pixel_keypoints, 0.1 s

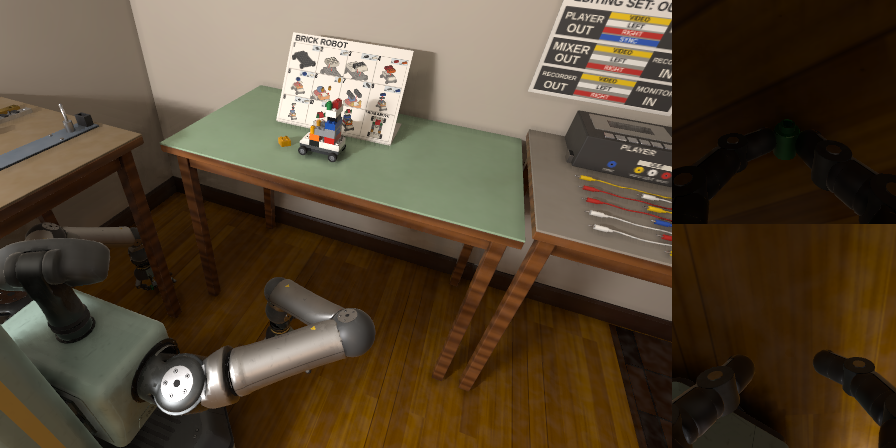R -175 421 1186, -7 77 63, 94 27 -23, 36, tips 0 -28 145, 23 102 129, 0 26 147, -23 103 129. L -800 268 1602, -15 69 71, -79 35 -50, 10, tips 0 16 145, 23 -88 140, 0 -12 147, -23 -88 141. Base. Camera 1299, 7 -78 -63

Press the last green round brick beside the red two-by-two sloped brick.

R444661500436688501454699499t500500500i500500500m500500500r500499500 L310566500315592502319589498t500493498i500505503m500510497r500504502 B500500500
